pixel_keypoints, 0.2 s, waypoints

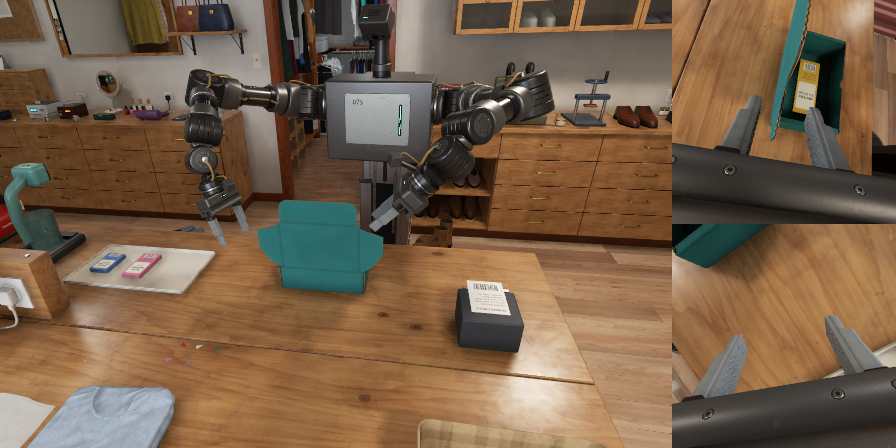R -275 25 1108, 34 90 28, -48 42 -77, 78. L 93 -11 929, -67 58 46, 17 -49 86, 44. Base. Camera 638, -3 -89 -46

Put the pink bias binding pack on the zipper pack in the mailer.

R368450507399502498369524506 L580442500 B500500500
